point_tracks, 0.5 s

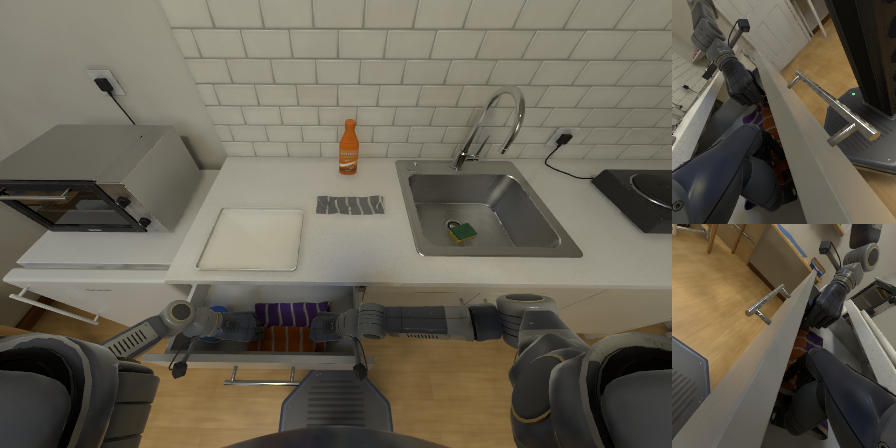R -36 347 690, -4 54 84, -100 -3 -2, 22, tips 15 21 124, 15 72 125, 7 43 74, -10 40 66, -21 39 60. L -260 346 689, 4 54 84, -100 2 4, 22, tips 15 -21 124, 15 -73 125, 6 -43 74, -10 -40 66, -21 -39 59. Base. Head 0 52. Camera 1540, 0 -62 -78
0: (323.0, 330.8, 0.588)
1: (330.1, 336.0, 0.690)
2: (316.4, 335.7, 0.689)
3: (0.015, 0.021, 0.124)
4: (0.015, 0.072, 0.125)
5: (0.007, 0.043, 0.074)
6: (-0.010, 0.040, 0.066)
7: (-0.021, 0.039, 0.060)
10: (234.3, 330.0, 0.588)
11: (243.9, 335.4, 0.689)
12: (257.3, 335.4, 0.688)
13: (0.015, -0.021, 0.124)
14: (0.015, -0.073, 0.125)
15: (0.006, -0.043, 0.074)
16: (-0.010, -0.040, 0.066)
17: (-0.021, -0.039, 0.059)
base: (0.000, 0.000, 0.000)
head: (-0.001, 0.900)

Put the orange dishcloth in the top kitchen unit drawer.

0: (327.5, 330.1, 0.584)
1: (333.9, 335.5, 0.685)
2: (320.3, 335.2, 0.684)
5: (0.006, 0.043, 0.074)
10: (228.8, 329.3, 0.583)
11: (239.3, 334.9, 0.685)
12: (252.8, 334.9, 0.683)
14: (0.015, -0.072, 0.125)
15: (0.006, -0.044, 0.075)
17: (-0.021, -0.039, 0.060)
